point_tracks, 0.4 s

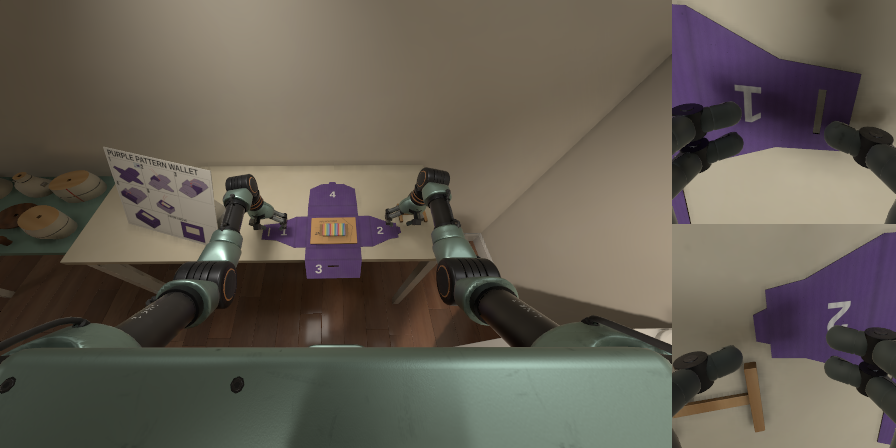R 240 -2 852, -19 53 82, -98 -9 -17, 54, tips 0 -36 134, 12 35 135, -12 35 135. L -242 14 865, 17 53 83, -99 10 13, 53, tips 0 35 134, 12 -35 135, -12 -35 135. Base. Head 0 57. Camera 765, 0 -54 -84
0: (413.1, 203.3, 0.753)
1: (407.0, 223.3, 0.858)
2: (388.8, 221.5, 0.846)
3: (0.000, -0.036, 0.134)
4: (0.012, 0.035, 0.135)
5: (-0.012, 0.035, 0.135)
10: (258.4, 208.3, 0.765)
11: (263.4, 227.6, 0.870)
12: (281.4, 225.6, 0.860)
13: (0.000, 0.035, 0.134)
14: (0.012, -0.035, 0.135)
15: (-0.012, -0.035, 0.135)
base: (0.000, 0.000, 0.000)
head: (-0.001, 0.993)

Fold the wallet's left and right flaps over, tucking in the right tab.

0: (412.9, 203.2, 0.753)
1: (406.9, 223.2, 0.858)
2: (388.7, 221.5, 0.846)
10: (248.6, 206.7, 0.753)
11: (255.5, 226.5, 0.858)
12: (273.8, 224.2, 0.847)
13: (0.000, 0.036, 0.133)
